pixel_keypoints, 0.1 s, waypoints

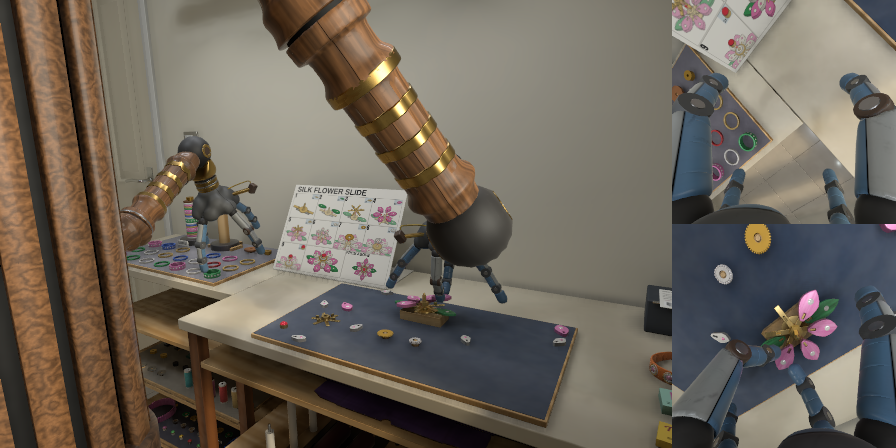R 246 157 1063, 3 98 22, 45 -21 87, 22, tips 0 -20 178, 126 0 172, 0 22 178, -130 0 170. L -297 57 1306, 22 85 48, 83 9 -55, 195, tips 0 110 179, 110 0 179, 0 -110 179, -110 0 179. Base. Camera 470, -4 -98 -21

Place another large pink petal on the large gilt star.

R606526501603604507606598495t500504498i500500499m500496498r500500500 L381474500423535500370522500 B500500500
